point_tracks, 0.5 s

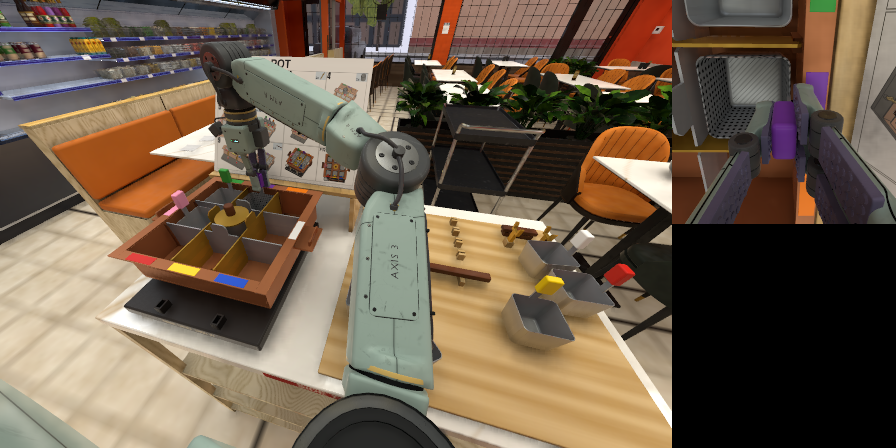R -199 -107 573, 0 76 65, 25 -63 73, 13. Base. Camera 1344, 0 -76 -65
0: (245.1, 133.3, 0.495)
1: (254.0, 184.3, 0.561)
2: (260.5, 178.0, 0.585)
base: (0.000, 0.000, 0.000)

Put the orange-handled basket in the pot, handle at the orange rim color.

0: (245.4, 134.2, 0.496)
1: (253.0, 186.1, 0.559)
2: (261.7, 177.7, 0.591)
